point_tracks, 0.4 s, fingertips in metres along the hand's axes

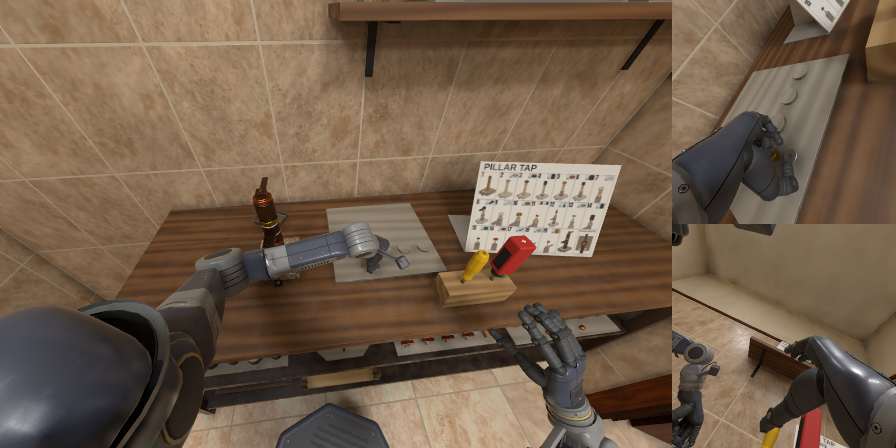R 332 195 428, -46 -67 59, -5 -64 -77, 96, tips 15 -12 123, 21 106 124, 4 106 125, -13 107 122, -28 104 102. L 127 127 710, 0 72 69, -56 57 -60, 16, tips 17 -25 107, 18 -68 108, 6 -44 74, -10 -40 66, -22 -40 59. Base. Head 18 44. Camera 613, 0 -72 -70
0: (577.3, 395.5, 0.358)
1: (493.8, 333.1, 0.473)
2: (527.1, 315.5, 0.384)
3 thumb: (0.015, -0.012, 0.123)
4 index: (0.021, 0.106, 0.124)
5 middle: (0.004, 0.106, 0.125)
6 ring: (-0.013, 0.107, 0.122)
7 little: (-0.028, 0.104, 0.102)
10: (380.5, 237.4, 0.627)
11: (372.5, 266.9, 0.699)
12: (377.6, 259.2, 0.721)
13 thumb: (0.017, -0.025, 0.107)
14 index: (0.018, -0.068, 0.108)
15 middle: (0.006, -0.044, 0.074)
16 ring: (-0.010, -0.040, 0.066)
17 little: (-0.022, -0.040, 0.059)
base: (0.000, 0.000, 0.000)
head: (0.315, 0.767)

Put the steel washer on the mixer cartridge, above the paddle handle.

0: (577.2, 395.4, 0.358)
1: (493.8, 333.0, 0.473)
2: (527.0, 315.4, 0.384)
10: (379.8, 241.2, 0.637)
11: (372.0, 269.9, 0.709)
12: (377.1, 262.2, 0.731)
13 thumb: (0.018, -0.025, 0.106)
16 ring: (-0.010, -0.041, 0.066)
